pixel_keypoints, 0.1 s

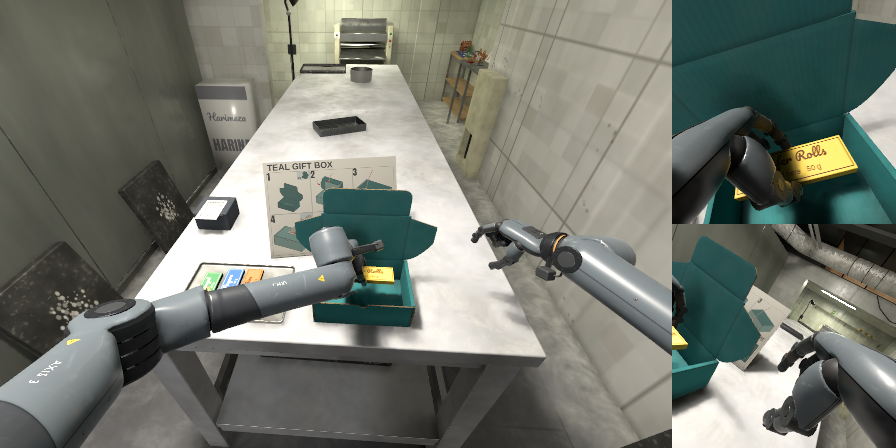R 359 63 712, -26 49 83, -29 -86 41, 34, tips 17 12 124, 27 81 125, 6 44 75, -13 40 67. L 65 124 774, 36 74 56, 9 57 -82, 27, tips 16 -17 124, 26 -75 125, 6 -45 64, -14 -43 57. Base. Head 3 38. Camera 683, 0 -79 -62

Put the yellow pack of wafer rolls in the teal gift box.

R688502500655556498642521502t500499500i500500500m500500500r500500499 L507539534524593540522580522t503484498i499516497m500500500r500500500 B500500500
